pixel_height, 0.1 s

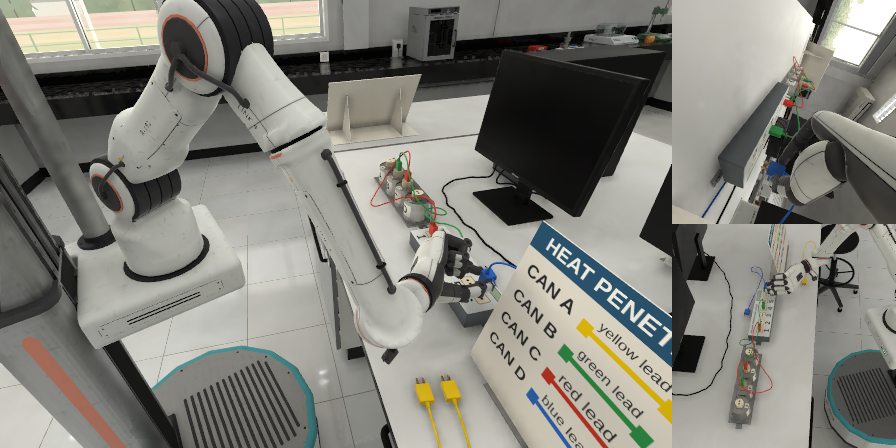R 266 488 515, 93 32 18, -17 -4 98, 9, tips 23 45 177, 22 87 178, 9 63 90, -14 61 81, -31 59 73. Camera 590, -2 56 83, 100 4 0

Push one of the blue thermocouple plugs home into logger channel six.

R477279095498500499491t500506499i501493498m500500500r500500500l501500500
